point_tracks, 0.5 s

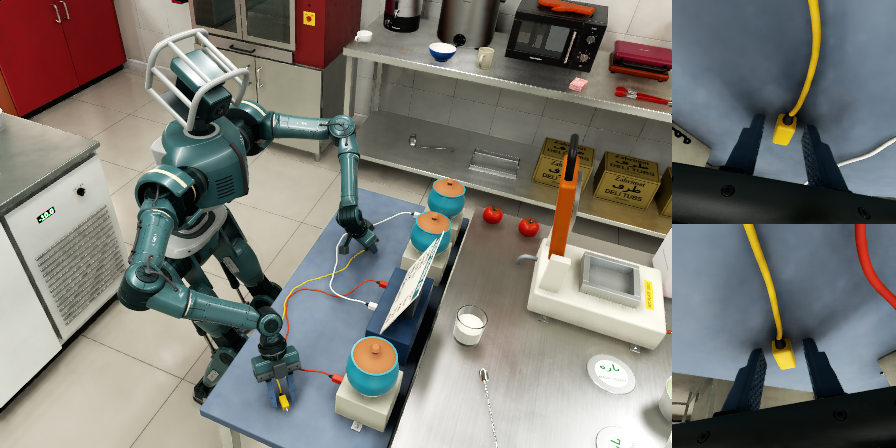R -132 436 1287, 16 96 22, 91 -23 34, 38. L 113 75 1732, 34 47 82, -65 -52 56, 38. Base. Camera 1183, 4 -76 -64
0: (273.2, 353.7, 1.261)
1: (271.1, 401.2, 1.277)
2: (293.0, 393.4, 1.297)
10: (357.6, 229.0, 1.634)
11: (362.6, 240.7, 1.748)
12: (374.3, 249.9, 1.716)
base: (0.000, 0.000, 0.000)

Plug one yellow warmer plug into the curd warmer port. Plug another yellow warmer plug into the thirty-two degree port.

0: (273.2, 353.9, 1.261)
1: (278.3, 398.8, 1.284)
2: (285.9, 396.1, 1.291)
10: (357.4, 228.9, 1.635)
11: (366.3, 243.8, 1.738)
12: (370.4, 247.0, 1.727)
